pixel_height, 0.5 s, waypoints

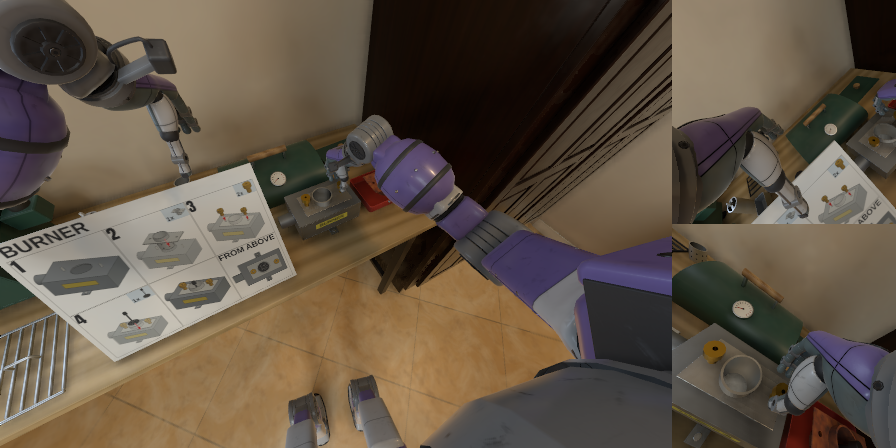R 6 475 470, 1 100 -1, -47 2 88, 38, tips 16 19 125, 24 72 126, 6 71 125, -10 40 66. L -248 246 325, 0 100 0, 25 0 -97, 96, tips 15 12 123, 21 -106 124, 4 -106 125, -13 -107 122. Base. Head -14 56. Camera 580, 0 83 56, 100 0 0

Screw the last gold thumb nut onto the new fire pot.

R334184105501500501480t503520496i500500500r500501499 L187145333500500500500 B500500500
